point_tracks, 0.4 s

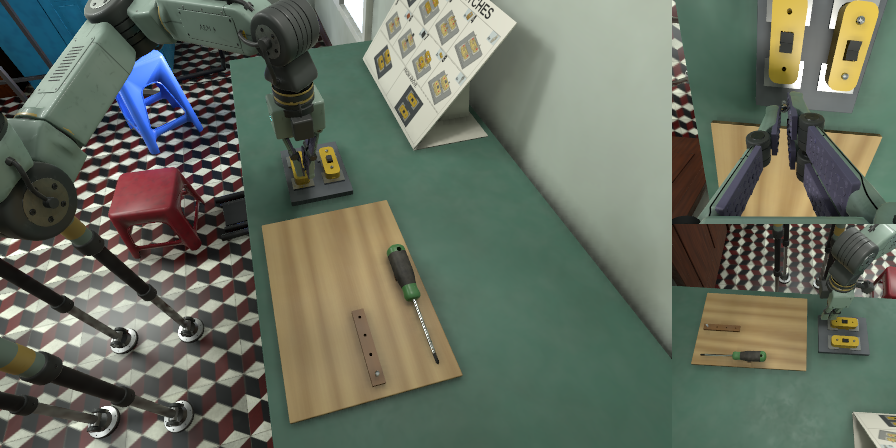R -62 -111 651, 2 59 81, 95 -27 18, 6. Camera 552, -2 -59 -81
0: (295.3, 111.3, 0.554)
1: (295.9, 166.7, 0.648)
2: (308.9, 163.5, 0.653)

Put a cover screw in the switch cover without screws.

0: (292.5, 109.8, 0.582)
1: (294.9, 162.6, 0.678)
2: (304.5, 160.2, 0.681)
